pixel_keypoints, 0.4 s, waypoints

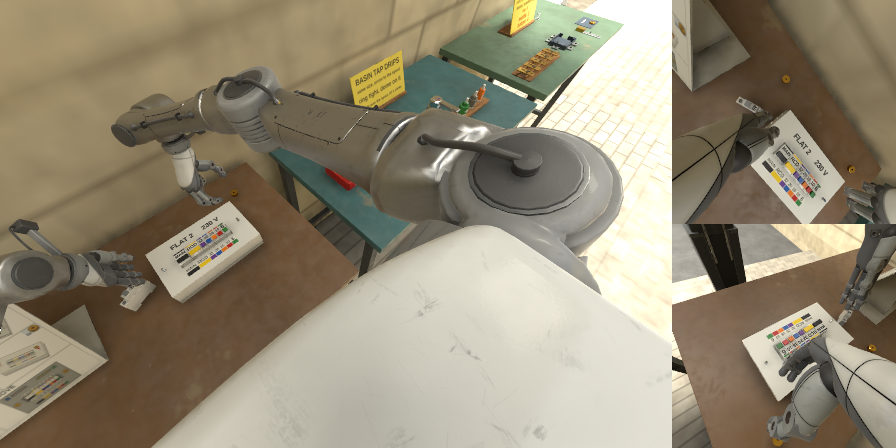R -343 -111 783, 37 16 91, -23 97 -8, 60, tips 12 13 134, 25 89 136, 7 89 135, -11 44 71. L -448 54 629, 54 -37 76, 53 -55 -64, 40, tips 30 -104 101, 29 -155 104, 5 -166 111, -19 -156 105. Base. Head -43 58. Camera 759, 0 -52 -85

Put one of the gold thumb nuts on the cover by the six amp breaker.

R350404538391426518376452522t500501500i500500499r500500500 L248571500312522496311543503t500500500i500500500m500501501r500500500 B500500500
